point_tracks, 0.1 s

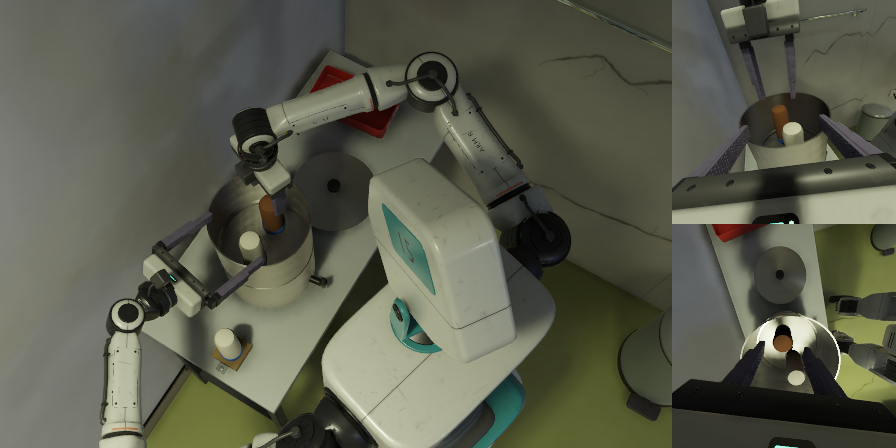R -133 -58 1516, 1 37 93, 60 74 -31, 70. L -203 33 1496, 64 -52 57, 74 62 -26, 128. Base. Camera 1696, -1 -38 -93
0: (261.2, 166.5, 1.405)
1: (254.2, 177.0, 1.530)
2: (280.4, 210.4, 1.503)
10: (183.9, 274.9, 1.427)
11: (257.5, 264.6, 1.477)
12: (203.6, 216.6, 1.515)
base: (0.000, 0.000, 0.000)

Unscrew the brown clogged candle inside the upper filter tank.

0: (260.4, 165.5, 1.406)
1: (253.6, 176.2, 1.531)
2: (279.8, 209.6, 1.503)
10: (185.9, 276.6, 1.438)
11: (258.5, 267.5, 1.491)
12: (205.1, 220.0, 1.529)
